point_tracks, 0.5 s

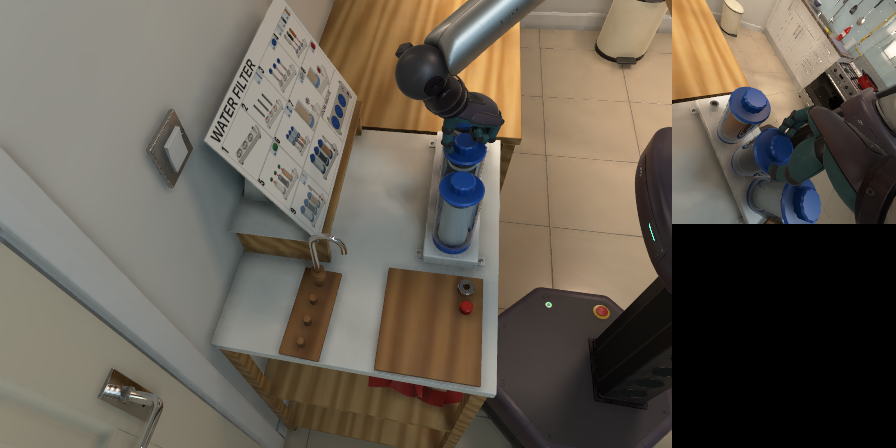R 242 -154 871, 10 56 82, 92 -36 14, 54, tips 15 12 124, 24 81 125, 6 81 125, -10 41 64, -22 39 58. Base. Camera 868, -9 -57 -82
0: (474.9, 88.4, 0.773)
1: (447.6, 146.9, 0.866)
2: (482.8, 133.3, 0.877)
3: (0.015, 0.012, 0.124)
4: (0.024, 0.081, 0.125)
5: (0.006, 0.081, 0.125)
6: (-0.010, 0.041, 0.064)
7: (-0.022, 0.039, 0.058)
base: (0.000, 0.000, 0.000)

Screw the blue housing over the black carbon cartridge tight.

0: (474.7, 88.2, 0.773)
1: (466.8, 154.8, 0.850)
2: (463.6, 125.8, 0.892)
6: (-0.010, 0.040, 0.066)
7: (-0.022, 0.039, 0.060)
